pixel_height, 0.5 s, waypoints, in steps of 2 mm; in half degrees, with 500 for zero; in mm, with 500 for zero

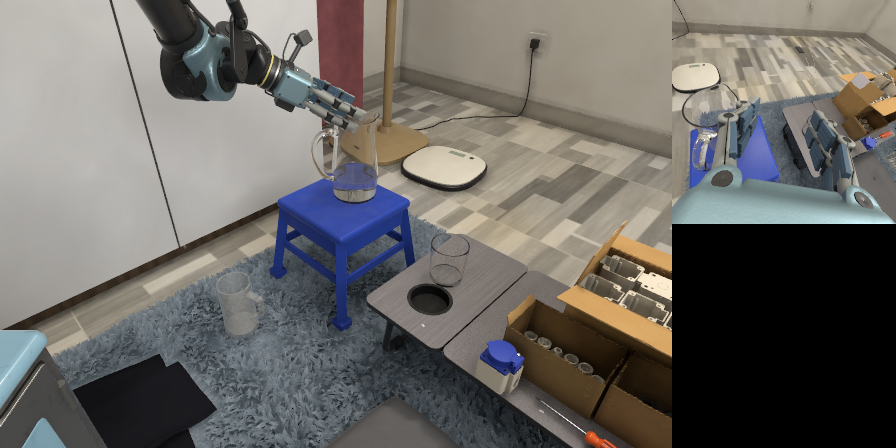R 15 340 878, 83 53 20, 23 1 -97, 75. Camera 893, -1 57 82, 100 2 0

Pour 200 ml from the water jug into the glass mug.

R307122247500484498494
